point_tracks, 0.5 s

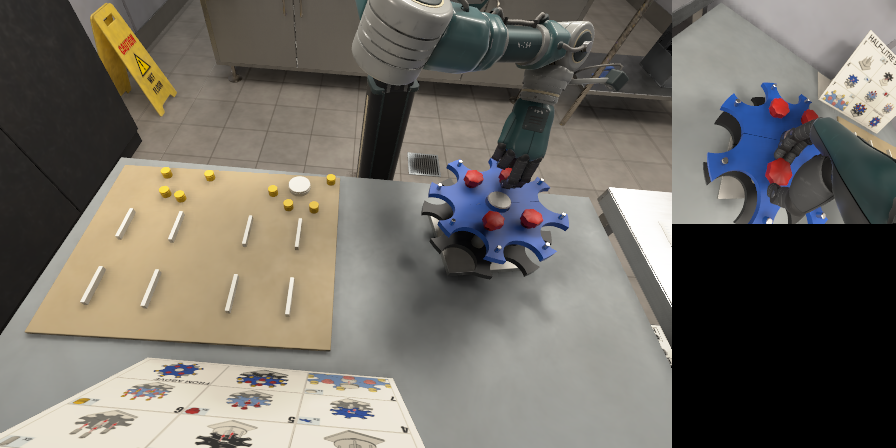R 343 -98 650, 0 53 85, -32 81 -50, 30, tips 15 22 124, 25 67 125, 7 68 126, -10 43 56, -22 41 51. Base. Camera 611, 4 -59 -81
0: (542.8, 125.4, 0.548)
1: (510.6, 163.8, 0.662)
2: (509.2, 182.4, 0.637)
3: (0.015, 0.022, 0.124)
4: (0.025, 0.067, 0.125)
5: (0.007, 0.068, 0.126)
6: (-0.010, 0.043, 0.056)
7: (-0.022, 0.041, 0.051)
base: (0.000, 0.000, 0.000)

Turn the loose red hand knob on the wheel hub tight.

0: (548.5, 126.1, 0.549)
1: (498.4, 163.6, 0.662)
2: (521.7, 183.7, 0.639)
3: (0.013, 0.019, 0.124)
4: (0.024, 0.072, 0.125)
5: (0.007, 0.073, 0.126)
6: (-0.010, 0.043, 0.058)
7: (-0.022, 0.041, 0.053)
